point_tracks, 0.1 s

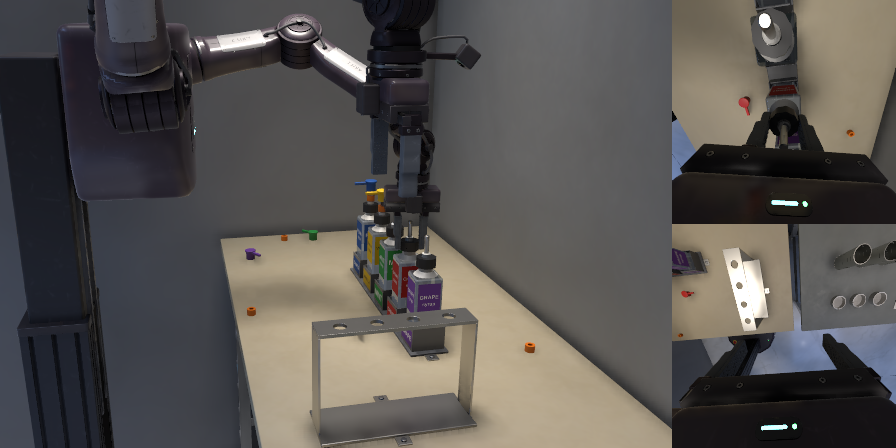R 71 -61 826, -1 95 30, 22 29 -93, 110. L 154 40 1392, -1 96 29, 100 1 2, 38. Base. Camera 634, 1 -96 -29
0: (395.0, 75.9, 0.790)
1: (377.2, 163.4, 0.887)
2: (408.3, 186.8, 0.765)
10: (411.1, 186.3, 1.357)
11: (422.3, 242.0, 1.392)
12: (394.7, 241.8, 1.391)
base: (0.000, 0.000, 0.000)

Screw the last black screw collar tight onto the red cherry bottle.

0: (395.1, 75.8, 0.791)
1: (377.3, 163.3, 0.887)
2: (408.3, 186.6, 0.766)
10: (411.5, 186.6, 1.356)
11: (419.6, 243.9, 1.382)
12: (397.9, 240.5, 1.401)
